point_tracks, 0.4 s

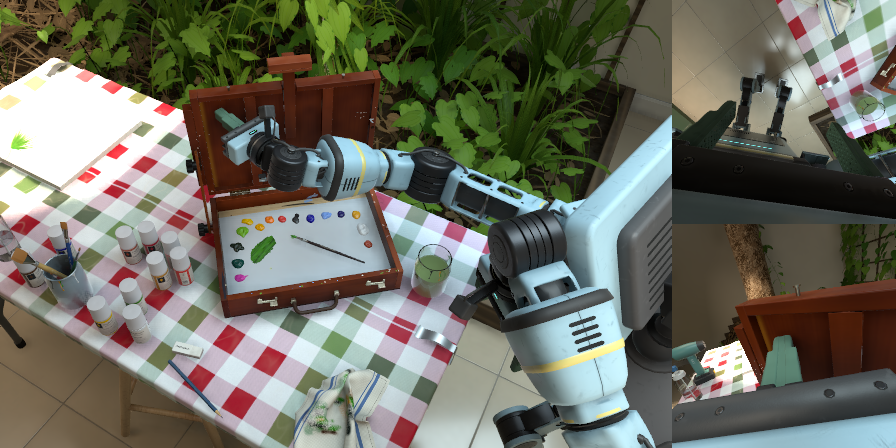R -239 -227 1224, -69 -57 44, 72 -52 46, 0. L 241 153 860, 7 62 78, -27 -74 61, 110. Camera 1856, 3 -65 -76
0: (257.3, 143.9, 1.171)
1: (217.0, 116.7, 1.219)
2: (224.7, 112.5, 1.228)
10: (512.7, 282.5, 0.767)
11: (480.0, 291.0, 0.900)
12: (519.6, 366.2, 0.820)

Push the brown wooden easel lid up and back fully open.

0: (255.9, 123.5, 1.211)
1: (215.2, 101.1, 1.260)
2: (222.4, 97.0, 1.270)
10: (512.4, 282.6, 0.767)
11: (479.8, 291.1, 0.900)
12: (519.4, 366.3, 0.820)
